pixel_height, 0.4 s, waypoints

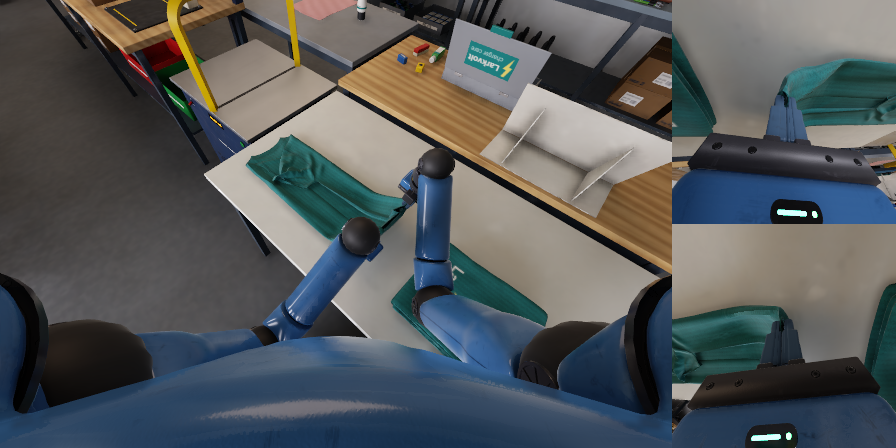R 225 656 458, -2 98 22, 71 16 -69, 4. L 78 657 313, 13 93 35, -71 -16 69, 4. Base. Head 0 60. Camera 776, 0 87 50, 100 0 0

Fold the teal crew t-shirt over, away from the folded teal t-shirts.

R404190155507501497499 L358233154508502496499 B500500500
